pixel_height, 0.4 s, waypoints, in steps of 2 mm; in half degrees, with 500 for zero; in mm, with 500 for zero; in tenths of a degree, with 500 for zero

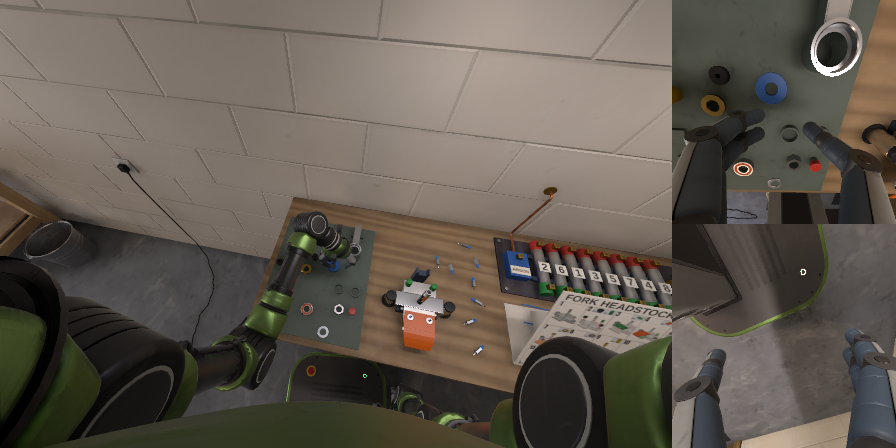R 205 1189 -86, 3 100 8, 37 -9 92, 126, tips 0 -75 146, 12 74 147, -12 74 147. L 5 811 353, 3 100 -2, 97 -3 -22, 41, tips 0 30 145, 12 -29 146, -12 -29 146. Base. Camera 1726, 0 84 54, 100 0 0

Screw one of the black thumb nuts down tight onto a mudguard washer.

R390411269500500500500t500500500 L315251446501498503489t500495499i500504500m500503500 B500500500
